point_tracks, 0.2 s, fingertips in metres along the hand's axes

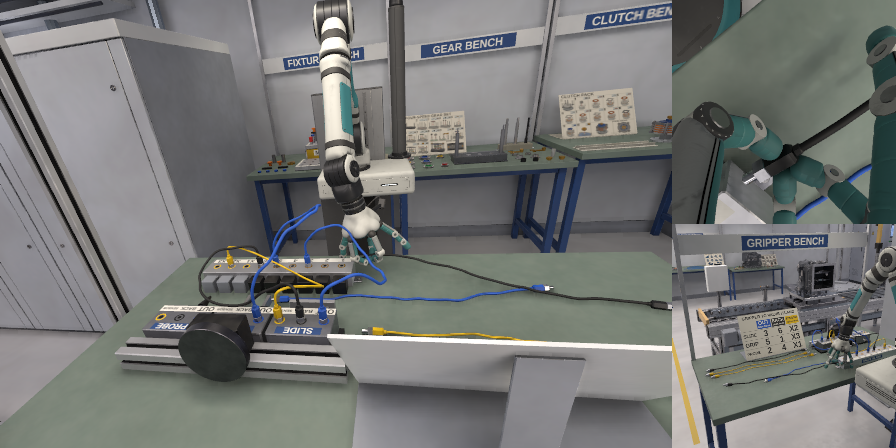R 99 94 815, 34 87 35, -16 42 -89, 12, tips 0 -16 133, 92 -30 144, 7 11 132, -7 11 132, -90 -29 145. Base. Camera 473, -11 -91 -41
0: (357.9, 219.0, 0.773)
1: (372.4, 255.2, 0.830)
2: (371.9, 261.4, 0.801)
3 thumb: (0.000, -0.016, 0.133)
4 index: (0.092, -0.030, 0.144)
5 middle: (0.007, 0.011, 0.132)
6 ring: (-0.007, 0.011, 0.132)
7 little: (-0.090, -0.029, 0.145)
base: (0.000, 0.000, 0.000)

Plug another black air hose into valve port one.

0: (356.8, 219.7, 0.772)
1: (371.2, 257.1, 0.822)
2: (370.8, 261.1, 0.805)
3 thumb: (0.000, -0.004, 0.124)
5 middle: (0.001, 0.002, 0.125)
6 ring: (-0.001, 0.002, 0.125)
7 little: (-0.089, -0.029, 0.145)
